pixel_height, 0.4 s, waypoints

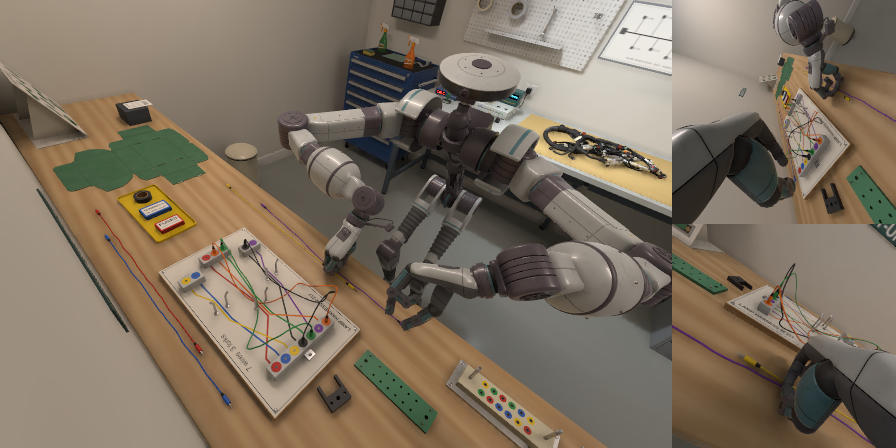R 88 778 635, -3 100 -3, -72 -5 -70, 0, tips 25 57 132, 27 73 134, 9 54 86. L 197 552 342, -48 79 -37, 73 13 -67, 10, tips 22 -36 153, 23 -79 155, 8 -54 93. Base. Camera 777, 7 67 74, 99 -11 0

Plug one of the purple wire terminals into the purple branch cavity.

R337263026501501500500t504518487i504481489m500500495 L399313226500500500501t500500500i500500500m500500499 B500500500
